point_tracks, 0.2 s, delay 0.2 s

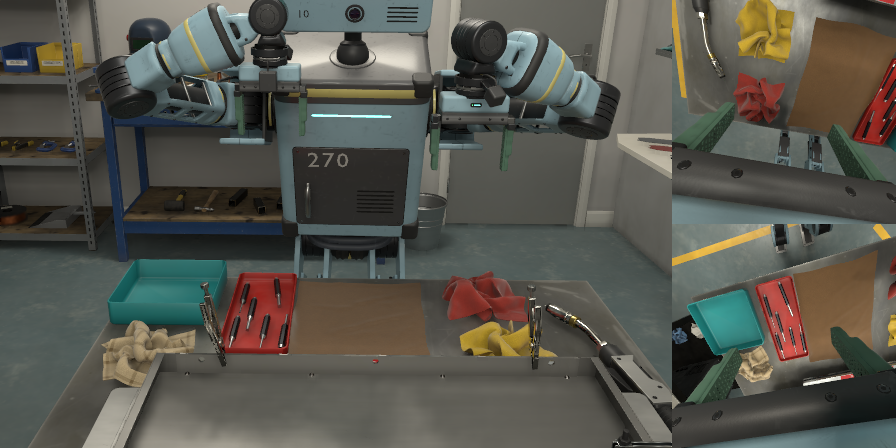R -123 -183 1302, -1 93 36, 100 2 -3, 105. L 233 -107 1192, -1 93 36, -100 -2 3, 110. Base. Camera 659, 1 -93 -36
0: (269.2, 63.7, 1.258)
1: (238.3, 126.9, 1.304)
2: (303.4, 128.0, 1.300)
10: (473.5, 93.3, 1.149)
11: (430.9, 161.3, 1.194)
12: (505.4, 162.4, 1.191)
base: (0.000, 0.000, 0.000)

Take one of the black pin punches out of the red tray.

0: (270.3, 99.8, 1.283)
1: (244.9, 160.9, 1.326)
2: (298.6, 161.5, 1.326)
10: (473.3, 93.1, 1.149)
11: (430.7, 161.1, 1.194)
12: (505.3, 162.2, 1.191)
